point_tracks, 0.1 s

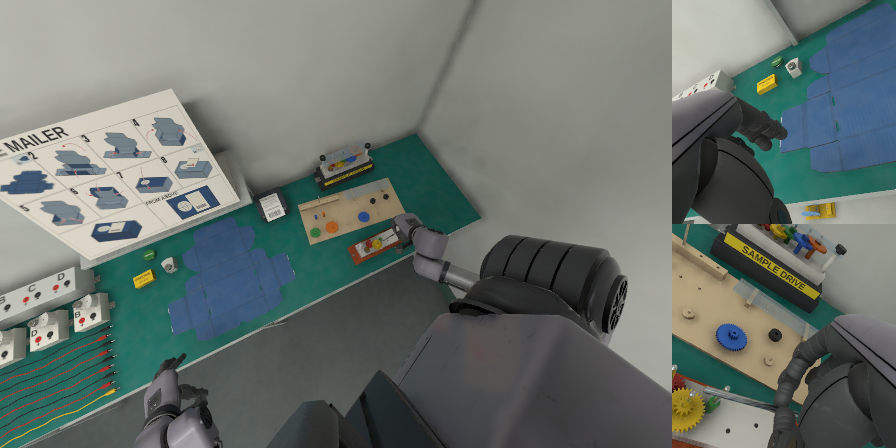R 227 31 842, -1 36 93, -23 -91 35, 0, tips 15 37 108, 21 51 110, 5 45 63, -12 43 56, -28 41 50. L -397 417 614, 0 36 93, 74 62 -24, 96, tips 15 12 123, 26 -105 124, 5 -106 125, -16 -106 122, -40 -102 103. Base. Camera 1729, 0 -36 -93
0: (405.0, 219.2, 0.731)
1: (396.2, 233.8, 0.839)
2: (394.5, 228.9, 0.846)
3: (0.015, 0.037, 0.108)
4: (0.021, 0.051, 0.110)
5: (0.005, 0.045, 0.063)
6: (-0.012, 0.043, 0.056)
7: (-0.028, 0.041, 0.050)
10: (158.0, 389.5, 0.502)
11: (202.9, 392.1, 0.600)
12: (178.1, 358.7, 0.628)
13: (0.015, 0.012, 0.123)
14: (0.026, -0.105, 0.124)
15: (0.005, -0.106, 0.125)
16: (-0.016, -0.106, 0.122)
17: (-0.040, -0.102, 0.103)
base: (0.000, 0.000, 0.000)

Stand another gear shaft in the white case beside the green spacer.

0: (406.7, 220.3, 0.732)
1: (397.3, 234.8, 0.840)
2: (397.0, 229.8, 0.847)
3: (0.016, 0.041, 0.107)
4: (0.021, 0.045, 0.105)
10: (157.9, 389.6, 0.502)
11: (202.8, 392.2, 0.600)
12: (178.0, 358.8, 0.628)
